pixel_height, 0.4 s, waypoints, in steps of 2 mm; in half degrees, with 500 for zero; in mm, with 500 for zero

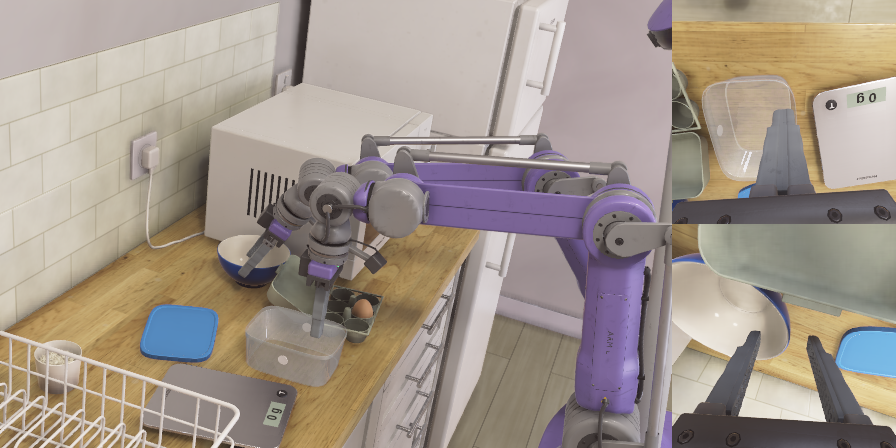R -74 781 1479, -47 85 23, -16 17 -97, 50. L 62 750 1210, -1 100 1, -29 1 -96, 0. Camera 1771, 5 42 91, 99 -12 0

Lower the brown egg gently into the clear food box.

R275245519494502490500 L263330507501509503500
